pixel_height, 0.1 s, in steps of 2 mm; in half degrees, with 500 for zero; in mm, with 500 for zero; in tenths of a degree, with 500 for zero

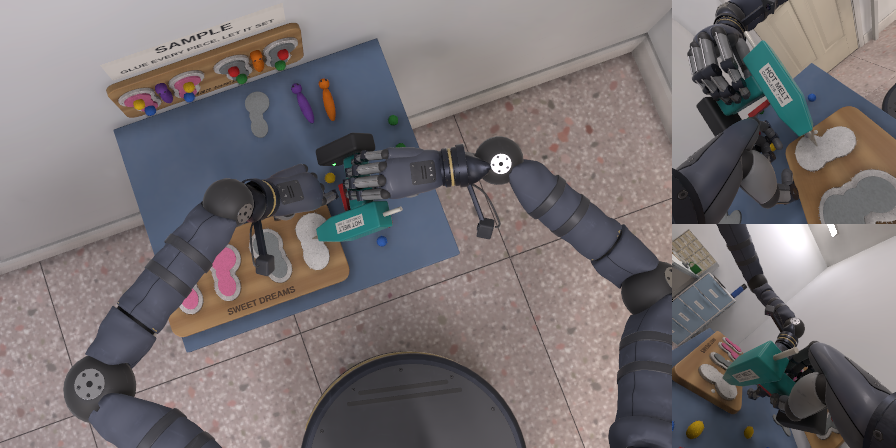R 34 1259 238, -72 69 4, -68 -69 -24, 22, tips 15 26 125, 21 64 125, 4 63 125, -12 62 122, -28 60 109. L -58 1345 222, -1 100 2, -94 0 -34, 19, tips 17 -23 106, 17 -70 108, 7 -43 74, -10 -40 66, -22 -39 59. Base. Camera 2164, 0 99 14, 100 0 0

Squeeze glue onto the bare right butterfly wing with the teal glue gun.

R358189453500500500485t500534486i500484494m500492496r500497499l500499499 L312204415497500499501t500500501i500500500m500500499r500500500l500500500
